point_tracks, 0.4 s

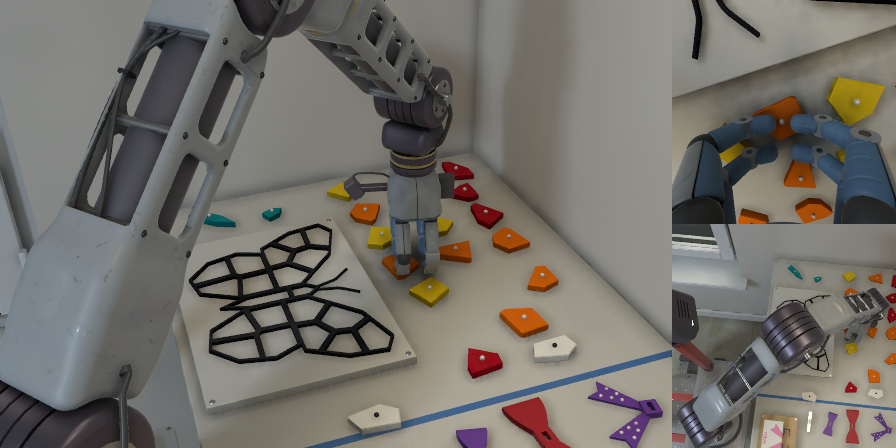R 107 54 1167, 5 85 52, -4 -52 85, 13, tips 18 -15 130, 18 14 130, -18 15 131, -18 -15 131. Base. Camera 1468, -5 -85 -52
0: (412.4, 185.8, 1.105)
1: (413.9, 268.8, 1.153)
2: (411.1, 255.3, 1.181)
3: (0.018, -0.015, 0.130)
4: (0.018, 0.014, 0.130)
5: (-0.018, 0.015, 0.131)
6: (-0.018, -0.015, 0.131)
base: (0.000, 0.000, 0.000)

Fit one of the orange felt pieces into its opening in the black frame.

0: (412.3, 184.7, 1.103)
1: (413.8, 267.9, 1.151)
2: (411.0, 254.4, 1.180)
3: (0.018, -0.013, 0.131)
4: (0.018, 0.015, 0.131)
5: (-0.018, 0.014, 0.130)
6: (-0.018, -0.014, 0.130)
